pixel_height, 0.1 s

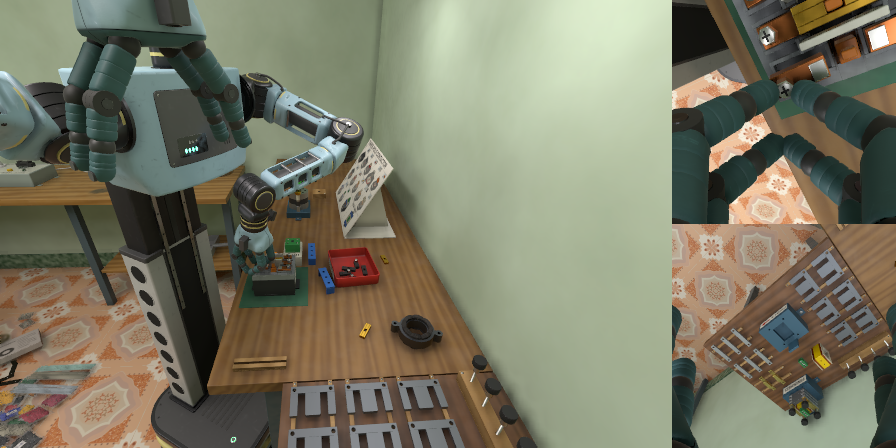R -151 75 288, 0 100 0, 58 0 81, 112, tips 19 -66 131, 19 66 131, -19 66 132, -19 -66 131. L -197 473 637, -15 98 16, 92 20 -34, 6, tips 19 11 131, 19 -10 130, -19 -6 130, -19 6 130. Base. Camera 582, 1 48 88, 100 -3 0

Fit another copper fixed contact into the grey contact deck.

R171142507t500500500r500501500 L253266104500500500494t500494498i500509497m500507497r500493497
